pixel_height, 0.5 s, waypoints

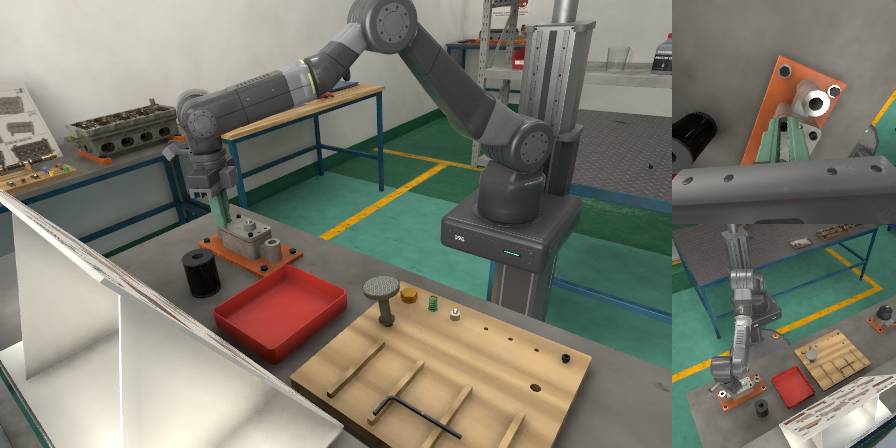R -264 392 803, 1 100 1, 25 -1 97, 8. Base. Camera 465, -3 46 89, 100 7 0

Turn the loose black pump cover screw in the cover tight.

R222217075500636500492 B500500500
